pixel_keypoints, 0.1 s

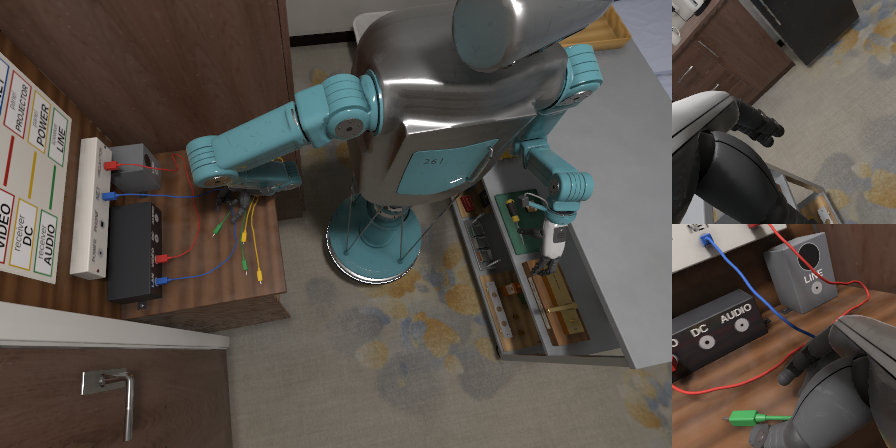R -329 -33 1018, -52 83 19, -82 -55 16, 27, tips 15 18 124, 15 76 125, 6 43 74. L 526 74 925, -6 30 95, -20 -94 28, 96, tips 15 12 123, 21 -106 124, 4 -106 125. Base. Camera 994, 5 -35 -94

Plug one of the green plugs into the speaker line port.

R402437505391495505380487502t500502500i500495500m500500500 B500500500
